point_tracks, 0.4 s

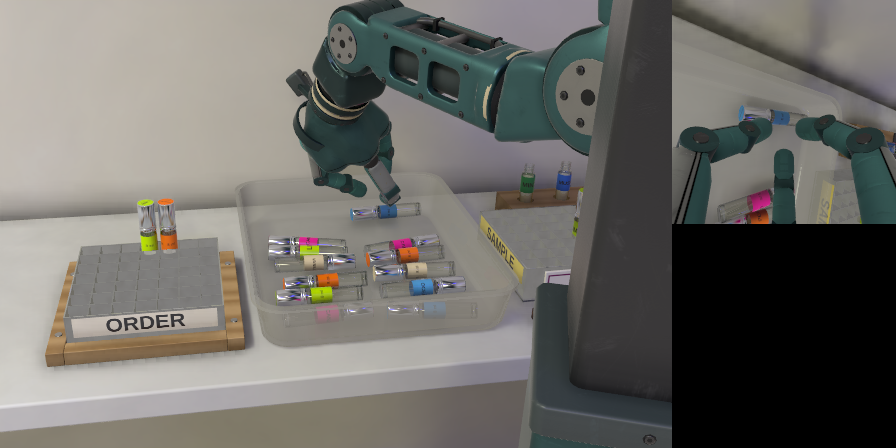R 47 -49 957, 35 48 81, 93 -24 -26, 25, tips 0 -21 152, 18 10 152, -18 10 153. Base. Camera 427, 1 -90 -43
0: (339.7, 123.7, 0.860)
1: (356.6, 186.4, 0.963)
2: (392.1, 176.8, 0.951)
3: (0.000, -0.021, 0.152)
4: (0.018, 0.010, 0.152)
5: (-0.018, 0.010, 0.153)
base: (0.000, 0.000, 0.000)

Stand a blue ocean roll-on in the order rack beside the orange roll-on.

0: (341.1, 116.2, 0.877)
1: (363.3, 185.3, 0.972)
2: (398.3, 180.5, 0.953)
5: (-0.018, 0.011, 0.152)
